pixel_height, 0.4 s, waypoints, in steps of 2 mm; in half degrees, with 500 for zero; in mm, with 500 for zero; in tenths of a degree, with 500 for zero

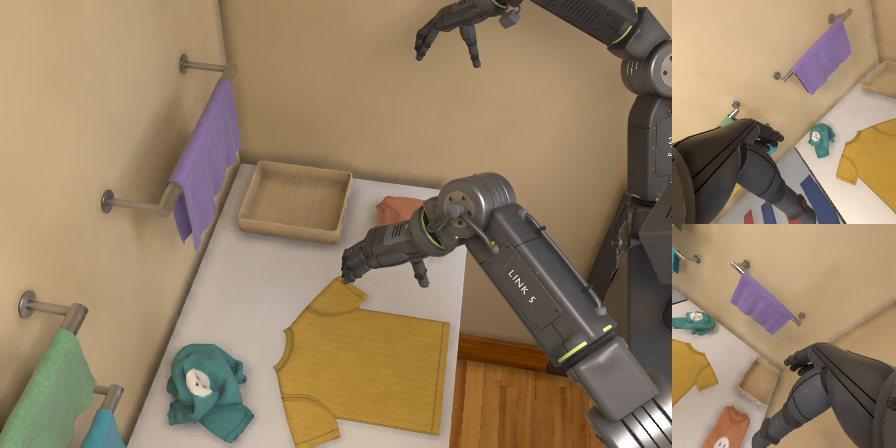R 195 733 1039, 0 100 0, -96 0 26, 81, tips 13 -10 103, 18 89 104, 3 90 105, -11 90 102, -24 88 86. L 70 766 593, 0 100 0, 97 0 -26, 81, tips 13 10 103, 18 -89 104, 3 -90 105, -11 -90 102, -24 -88 86. Base. Camera 2121, 0 75 67, 100 0 0

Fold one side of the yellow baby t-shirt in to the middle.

R447057694 L386273678 B547423536
